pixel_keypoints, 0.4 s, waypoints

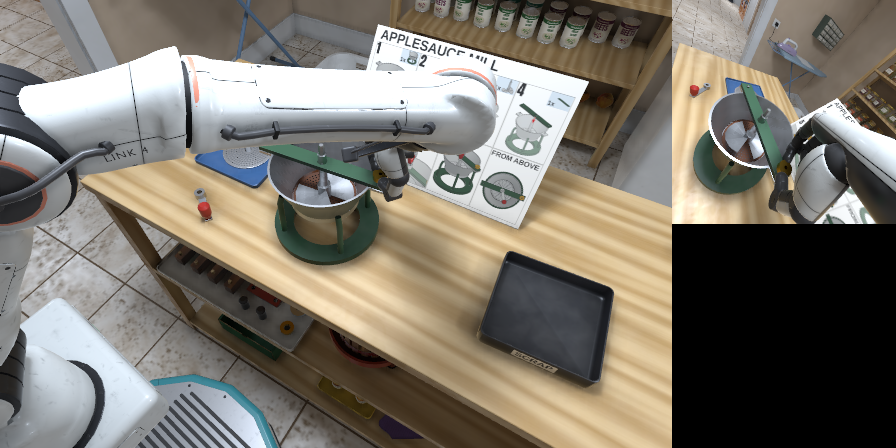R 79 -77 749, 3 58 81, -26 -78 57, 8, tips 25 45 154, 25 86 156, 9 64 89, -14 61 79, -31 60 72. Base. Camera 729, -3 -61 -79

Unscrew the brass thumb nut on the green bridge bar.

R551353504548437507539428496t500513495i502488494m500499500r500500500l501500500 B500500500
